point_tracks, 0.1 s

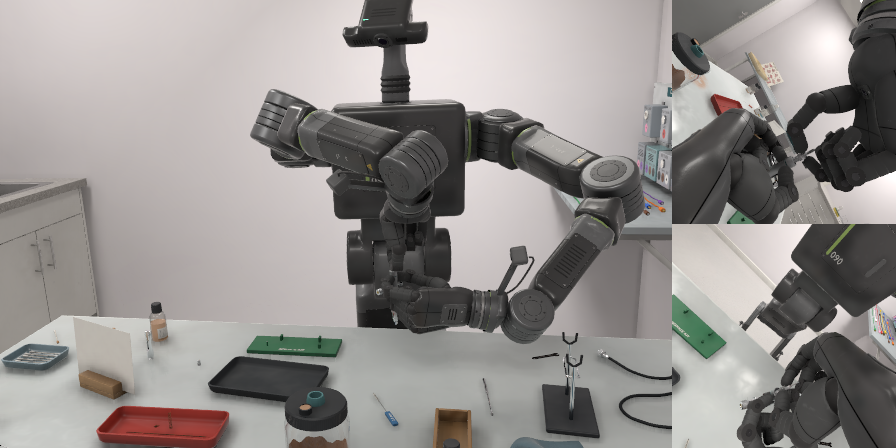R 94 71 981, 3 94 33, -1 -33 94, 0, tips 18 35 106, 18 56 108, 6 43 74, -10 40 66, -22 39 60. L 84 86 989, -71 -34 61, 69 -22 68, 0, tips 18 -36 106, 19 -55 108, 7 -45 62, -11 -43 55, -23 -42 51. Base. Camera 502, -4 -97 -24
0: (393.3, 195.2, 0.941)
1: (394.2, 269.6, 0.971)
2: (392.9, 264.7, 0.990)
3: (0.018, 0.035, 0.106)
4: (0.018, 0.056, 0.108)
5: (0.006, 0.043, 0.074)
6: (-0.010, 0.040, 0.066)
7: (-0.022, 0.039, 0.060)
10: (448.7, 308.2, 0.915)
11: (391.1, 274.7, 0.996)
12: (383.3, 278.2, 0.982)
13: (0.018, -0.036, 0.106)
14: (0.019, -0.055, 0.108)
15: (0.007, -0.045, 0.062)
16: (-0.011, -0.043, 0.055)
17: (-0.023, -0.042, 0.051)
base: (0.000, 0.000, 0.000)

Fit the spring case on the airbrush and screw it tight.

0: (392.4, 195.8, 0.940)
1: (392.8, 270.4, 0.970)
2: (394.9, 265.0, 0.990)
3: (0.017, 0.033, 0.106)
4: (0.019, 0.053, 0.108)
5: (0.006, 0.044, 0.074)
6: (-0.010, 0.041, 0.065)
7: (-0.021, 0.039, 0.060)
10: (448.9, 308.0, 0.915)
11: (391.3, 274.6, 0.996)
12: (383.4, 278.1, 0.982)
13: (0.020, -0.055, 0.095)
14: (0.024, -0.035, 0.090)
17: (-0.022, -0.042, 0.050)
